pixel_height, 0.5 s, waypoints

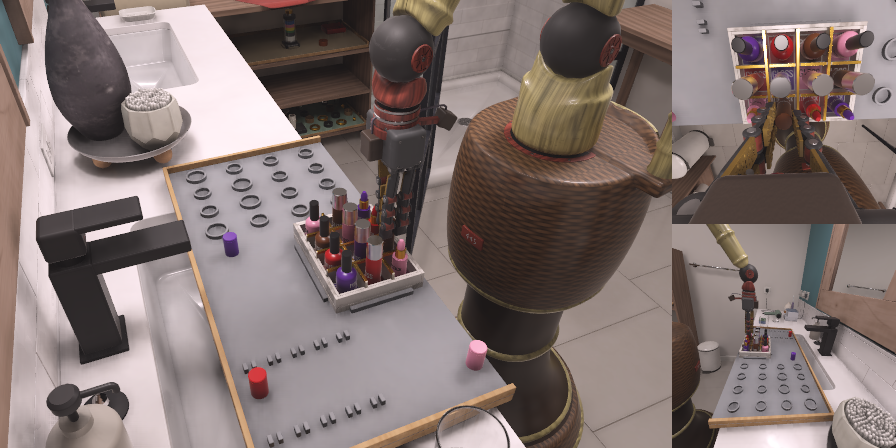R 83 540 683, 0 100 0, -39 0 92, 22. Base. Camera 648, 0 63 78, 100 0 0

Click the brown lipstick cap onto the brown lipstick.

R387215115501500500490 B500500500
